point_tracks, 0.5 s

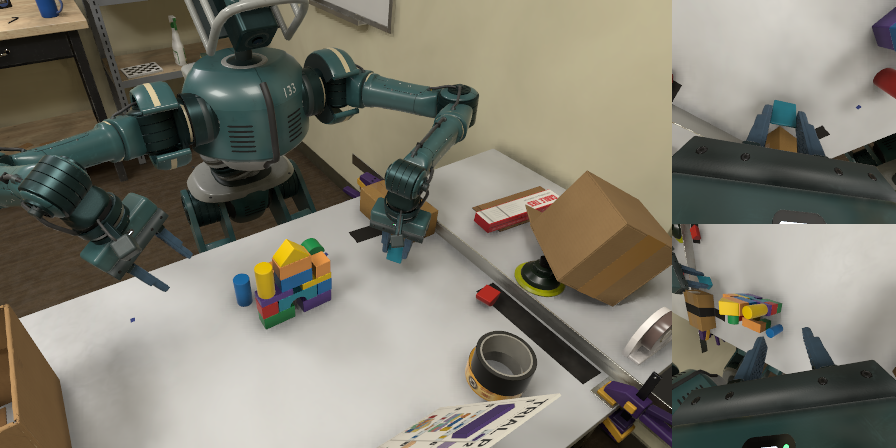R -255 68 708, 41 55 73, -48 81 -33, 50. L 129 54 979, 1 65 76, -91 -30 27, 33. Base. Camera 744, 0 -78 -63
0: (111.1, 224.9, 0.620)
1: (184.1, 248.1, 0.719)
2: (156.9, 286.1, 0.696)
10: (400.2, 210.9, 0.888)
11: (383.3, 244.2, 0.986)
12: (406.7, 252.1, 0.972)
base: (0.000, 0.000, 0.000)

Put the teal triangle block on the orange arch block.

0: (166.0, 195.3, 0.685)
1: (232.2, 196.8, 0.783)
2: (233.9, 233.5, 0.752)
10: (385.4, 164.6, 0.854)
11: (348.0, 209.9, 0.907)
12: (355.0, 216.4, 0.901)
